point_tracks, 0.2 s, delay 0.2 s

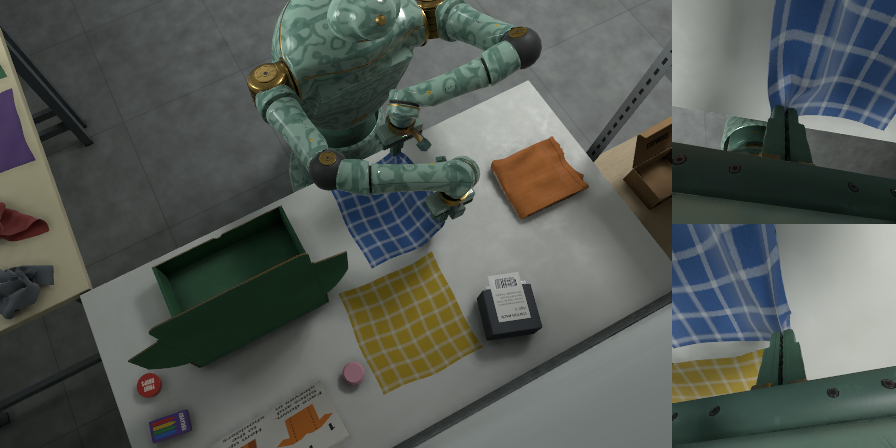R 270 -20 1432, -1 42 91, 89 -41 19, 1. L 160 -197 1510, 0 40 92, -89 42 -18, 2. Base. Camera 2210, -5 -37 -93
0: (450.3, 193.5, 1.323)
1: (437.5, 217.0, 1.430)
2: (444.7, 213.6, 1.434)
10: (399.3, 124.4, 1.400)
11: (390.9, 151.0, 1.508)
12: (398.0, 147.8, 1.512)
base: (0.000, 0.000, 0.000)

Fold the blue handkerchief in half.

0: (463.6, 183.9, 1.309)
1: (450.0, 208.3, 1.416)
2: (456.8, 205.2, 1.420)
10: (411.6, 114.6, 1.387)
11: (402.3, 142.0, 1.495)
12: (408.8, 139.1, 1.499)
